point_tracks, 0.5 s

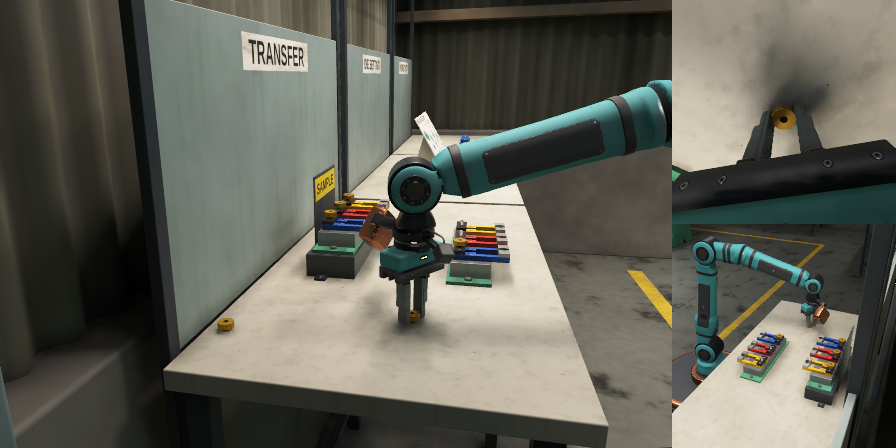R 130 153 922, 2 96 26, -77 18 -61, 27. Base. Camera 406, -2 -96 -26
0: (411.9, 245.4, 0.891)
1: (419.9, 308.2, 0.937)
2: (401.3, 315.9, 0.908)
base: (0.000, 0.000, 0.000)

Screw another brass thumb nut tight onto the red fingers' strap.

0: (419.3, 220.9, 0.915)
1: (420.2, 284.6, 0.955)
2: (415.8, 288.5, 0.938)
